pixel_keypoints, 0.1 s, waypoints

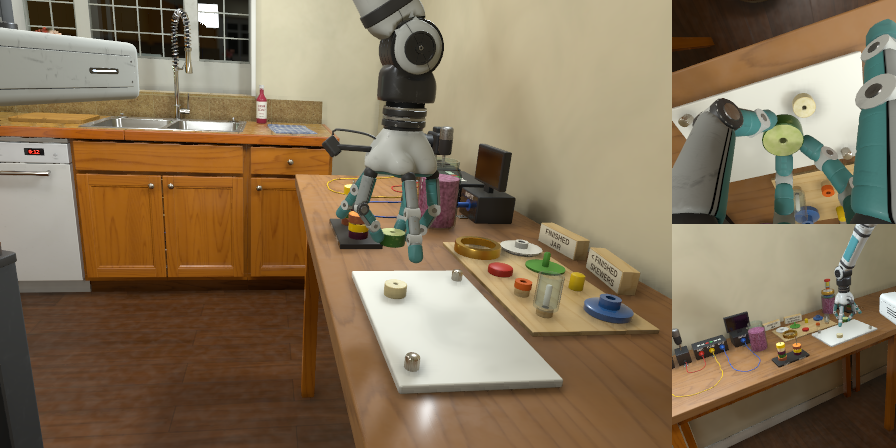R 84 11 704, -5 95 29, 89 -9 44, 31, tips 0 -25 145, 101 -33 139, 14 18 146, -13 19 146, -100 -32 140. Camera 341, 5 -95 -30

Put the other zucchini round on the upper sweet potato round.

R551352622535464623553462611t500513493i495502503m493490494r508490494l505502502
